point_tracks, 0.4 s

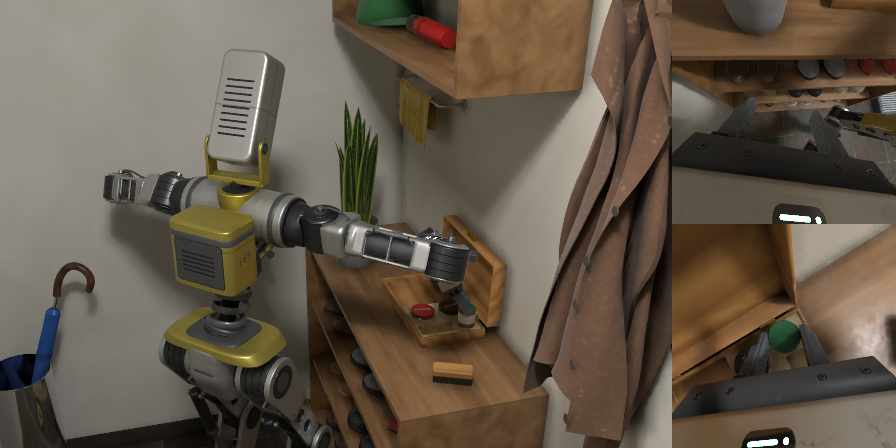R 335 211 1893, 51 79 33, -7 42 -91, 42. L -192 69 2183, 65 68 33, -1 45 -90, 75. Base. Camera 1054, -1 -91 -41
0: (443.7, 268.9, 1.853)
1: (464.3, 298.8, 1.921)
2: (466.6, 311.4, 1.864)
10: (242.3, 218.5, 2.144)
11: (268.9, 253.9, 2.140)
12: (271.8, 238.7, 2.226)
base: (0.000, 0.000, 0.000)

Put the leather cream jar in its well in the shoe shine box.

0: (443.1, 272.5, 1.858)
1: (463.9, 303.1, 1.921)
2: (465.8, 313.7, 1.874)
